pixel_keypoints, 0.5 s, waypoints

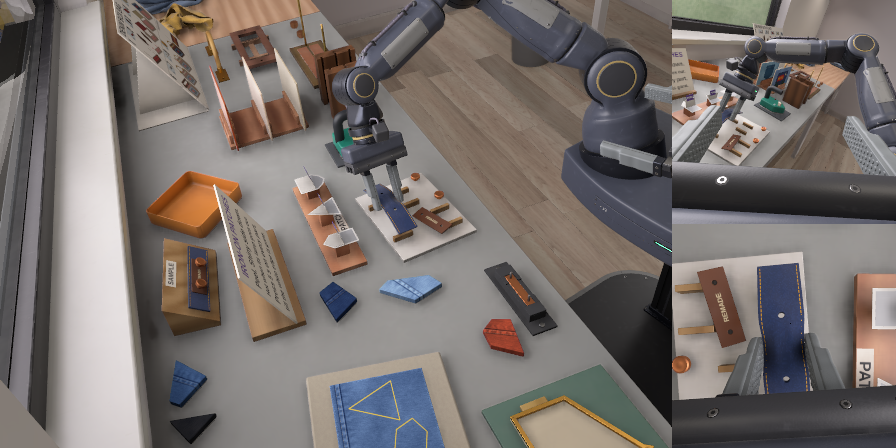R 99 -46 1182, 29 91 29, -91 36 -23, 36. L 407 -142 843, -68 -36 64, 65 -70 29, 110. Camera 826, -13 -74 -66

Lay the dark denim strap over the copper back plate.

R542360464571445465547459466 L874381500817299500769392500
